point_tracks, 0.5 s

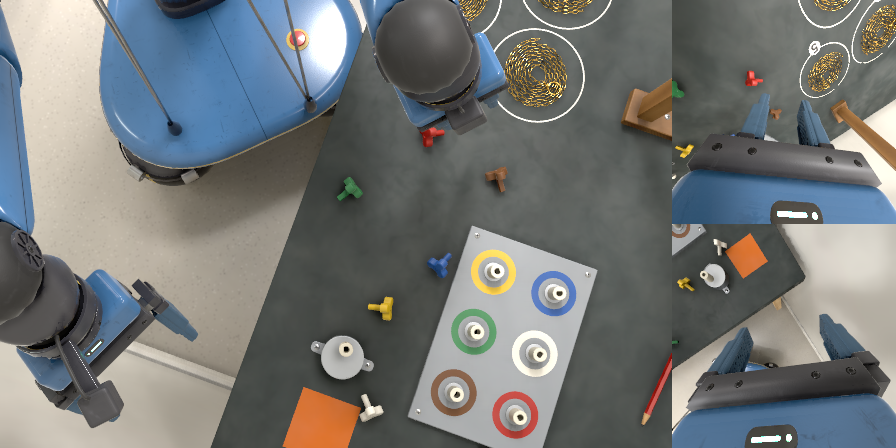R -188 138 652, 26 47 85, -68 71 -18, 94. L 142 -130 733, 33 4 94, 86 -42 -28, 41. Camera 1608, 1 -12 -99
0: (69.5, 322.9, 0.550)
1: (184.8, 322.0, 0.662)
2: (98.7, 409.3, 0.641)
10: (445.5, 76.9, 0.620)
11: (490.6, 90.7, 0.724)
12: (439.6, 117.0, 0.741)

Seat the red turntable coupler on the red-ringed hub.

0: (69.4, 322.8, 0.550)
1: (184.8, 321.9, 0.662)
2: (98.7, 409.2, 0.641)
10: (415.3, 92.2, 0.632)
11: (475.4, 117.9, 0.729)
12: (424.4, 103.7, 0.753)
